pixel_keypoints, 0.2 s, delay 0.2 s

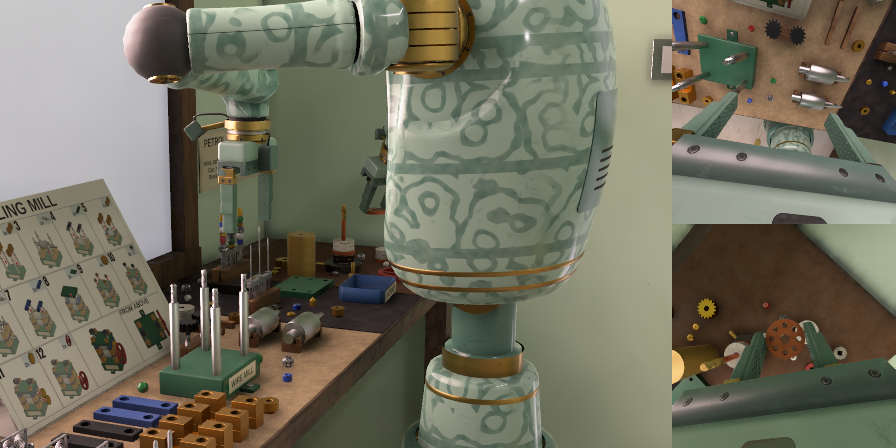R 86 -42 2138, -30 78 56, 81 -11 58, 48. L -135 -9 1484, -2 98 18, 35 -17 92, 110. Base. Camera 491, 1 -98 -19

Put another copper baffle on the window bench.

R565452517538517517559513515 L412374500 B500500500
